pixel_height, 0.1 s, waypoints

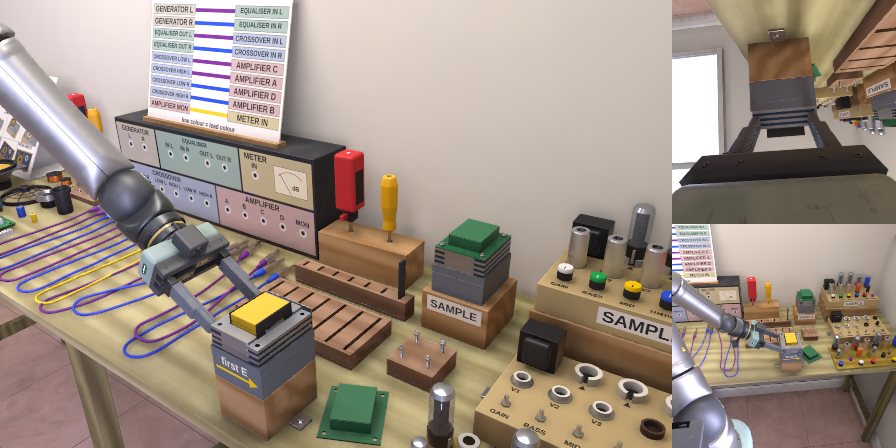R -149 404 635, 69 50 -53, 61 0 79, 68. Camera 539, -1 41 91, 100 3 0

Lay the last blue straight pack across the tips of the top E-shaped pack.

R224292145499499501500
